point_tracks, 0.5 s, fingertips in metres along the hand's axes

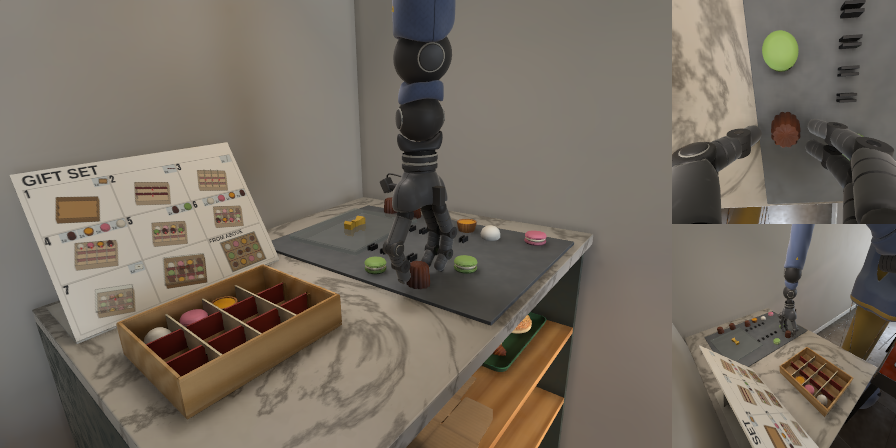R 153 75 769, 6 95 31, 77 -24 59, 60, tips 0 -41 177, 15 41 178, -15 41 178. Base. Camera 1225, -6 -95 -30
0: (418.4, 200.7, 0.733)
1: (403.5, 270.1, 0.746)
2: (431.8, 257.4, 0.793)
3 thumb: (0.000, -0.041, 0.177)
4 index: (0.015, 0.041, 0.178)
5 middle: (-0.015, 0.041, 0.178)
base: (0.000, 0.000, 0.000)

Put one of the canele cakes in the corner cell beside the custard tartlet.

0: (418.5, 207.0, 0.735)
1: (405.8, 274.9, 0.752)
2: (429.8, 263.9, 0.792)
3 thumb: (0.000, -0.036, 0.177)
4 index: (0.015, 0.034, 0.178)
5 middle: (-0.015, 0.034, 0.178)
